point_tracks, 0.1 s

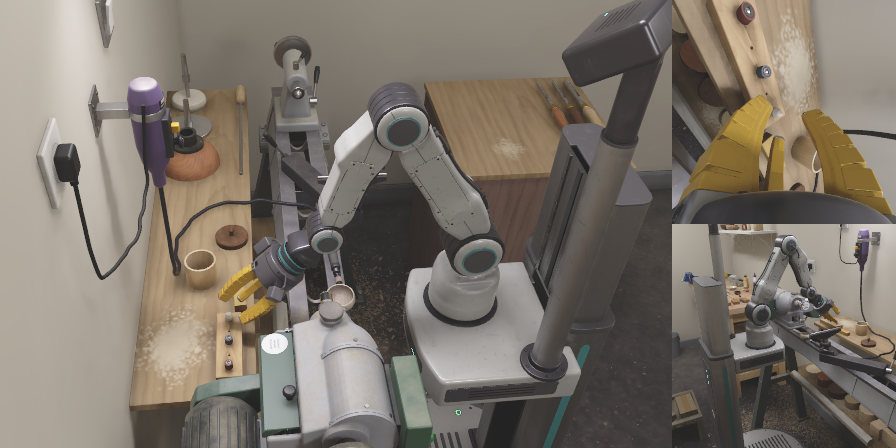R -195 157 1418, -72 59 38, -68 -48 -55, 44. Camera 1123, 2 -75 -66
0: (277.5, 268.8, 1.373)
1: (247.6, 310.1, 1.436)
2: (222.7, 296.5, 1.401)

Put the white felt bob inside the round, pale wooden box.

0: (268.3, 276.8, 1.383)
1: (235.4, 315.7, 1.440)
2: (217.3, 305.8, 1.414)
